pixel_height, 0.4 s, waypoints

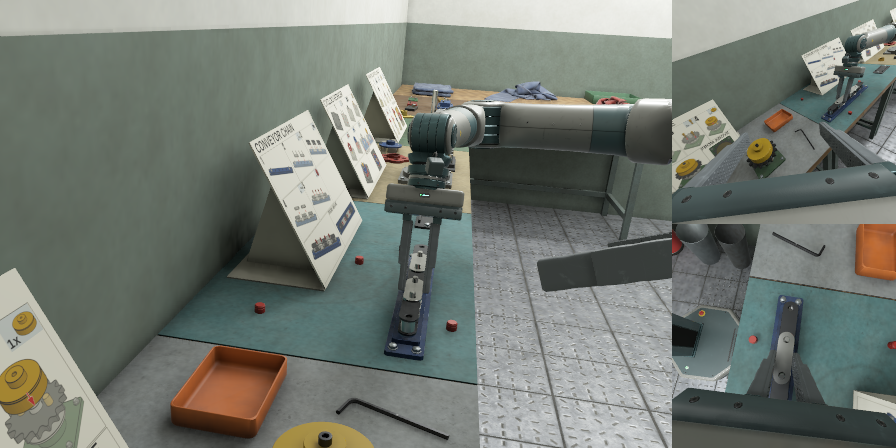R 158 430 957, -7 94 -34, -98 0 20, 29. L 224 183 470, -67 44 60, 71 12 69, 128. Base. Camera 488, 2 32 95, 100 -6 0

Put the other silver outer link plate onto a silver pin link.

R413284057500500500519 L593262305500500500500 B500500500
